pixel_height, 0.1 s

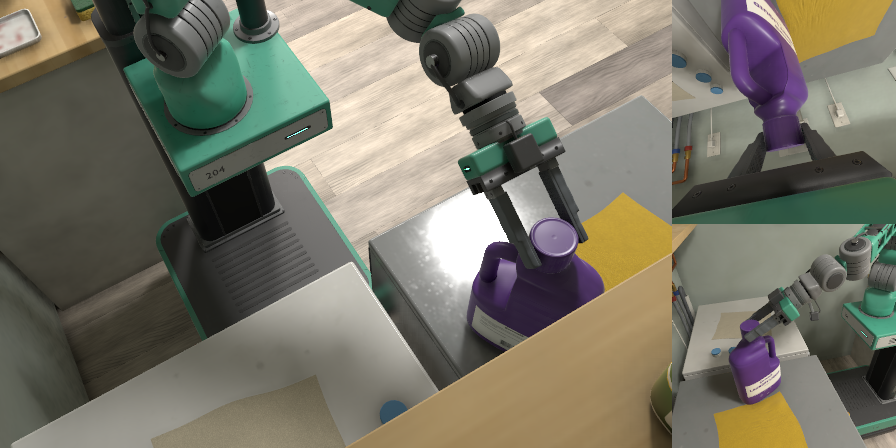R 204 736 409, 40 53 -75, 89 -1 47, 57. Camera 1007, -7 85 52, 100 8 0

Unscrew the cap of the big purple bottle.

R551245271499518501488
